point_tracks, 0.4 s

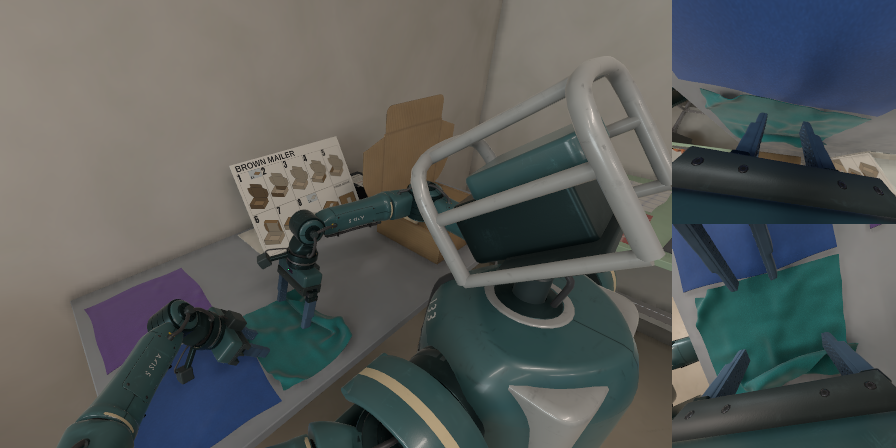R -99 198 787, -18 92 35, -60 -38 70, 100. L -170 256 725, 50 43 75, -62 -43 66, 46. Base. Camera 624, -2 -86 -52
0: (299.7, 262.6, 0.745)
1: (306.4, 322.9, 0.745)
2: (279.9, 294.2, 0.829)
10: (212.8, 331.5, 0.635)
11: (249.1, 332.2, 0.747)
12: (263.2, 352.5, 0.704)
base: (0.000, 0.000, 0.000)

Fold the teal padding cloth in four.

0: (302.0, 274.6, 0.756)
1: (309.1, 333.8, 0.757)
2: (282.7, 304.4, 0.840)
10: (214.3, 337.0, 0.644)
11: (250.2, 336.8, 0.756)
12: (264.2, 357.0, 0.713)
